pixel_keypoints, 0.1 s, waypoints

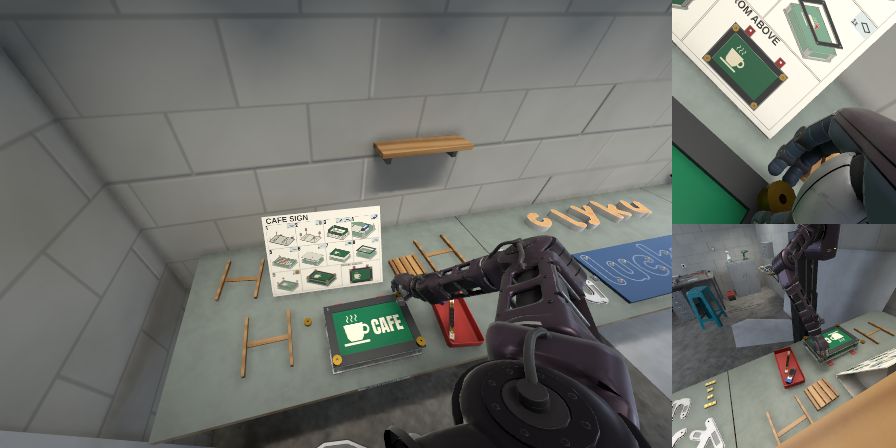R 213 238 797, 0 74 67, -26 -65 72, 27, tips 13 20 105, 20 59 106, 5 60 105, -8 34 54, -18 33 48. Base. Head -28 42. Camera 1606, 0 -74 -67

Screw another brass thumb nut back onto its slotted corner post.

R570571499565610505559596494t500500500i500500500m500500500r500500501l500500500 B500500500 E503501
